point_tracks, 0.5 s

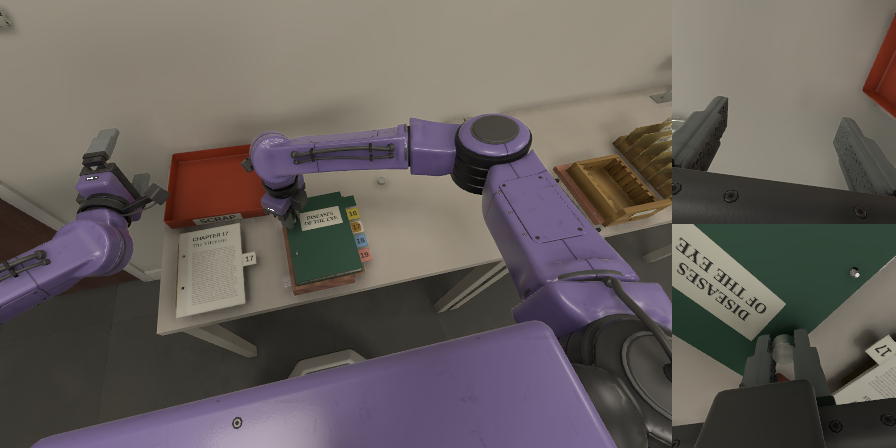R -107 -14 694, 0 50 87, -41 79 -45, 20. L -396 -123 558, -21 -77 61, 3 62 79, 94. Base. Head -12 60. Camera 685, 0 -50 -87
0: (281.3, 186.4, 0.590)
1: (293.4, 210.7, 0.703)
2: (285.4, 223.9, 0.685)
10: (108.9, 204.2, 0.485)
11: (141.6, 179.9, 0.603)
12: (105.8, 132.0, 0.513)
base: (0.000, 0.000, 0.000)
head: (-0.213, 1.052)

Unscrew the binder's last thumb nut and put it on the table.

0: (282.3, 184.4, 0.586)
1: (292.6, 212.6, 0.695)
2: (288.0, 219.0, 0.686)
10: (108.8, 204.1, 0.485)
11: (141.6, 179.9, 0.603)
12: (105.8, 132.0, 0.513)
